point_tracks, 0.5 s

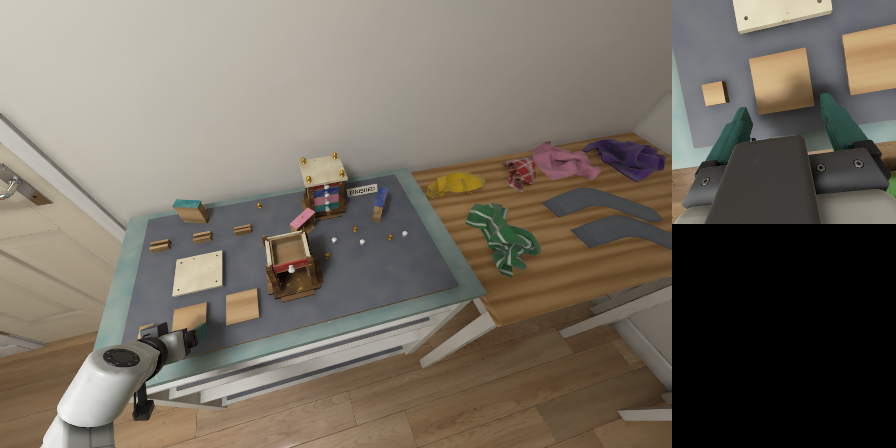R -348 251 586, -12 13 98, 97 -20 15, 85. Base. Camera 681, 0 -60 -80
0: (149.1, 353.9, 0.468)
1: (154.9, 340.9, 0.579)
2: (204.2, 328.5, 0.594)
base: (0.000, 0.000, 0.000)

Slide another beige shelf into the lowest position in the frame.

0: (158.1, 357.0, 0.492)
1: (171.4, 341.6, 0.605)
2: (200.5, 334.1, 0.615)
